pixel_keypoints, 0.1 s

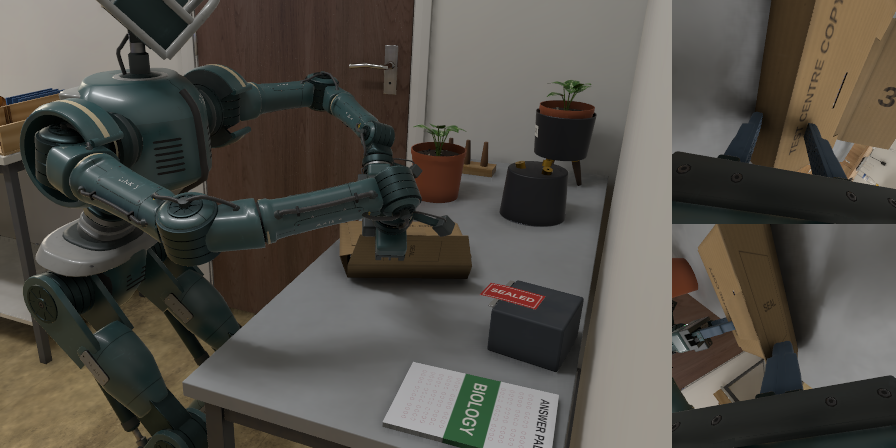R 87 40 1144, -1 42 91, -2 91 -42, 0. L 92 4 1378, 0 95 -31, -1 -31 -95, 51. Base. Camera 569, 1 -92 -38

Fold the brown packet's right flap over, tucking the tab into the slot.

R553462533547502529547520527 L541425499543496502541510497 B500500500
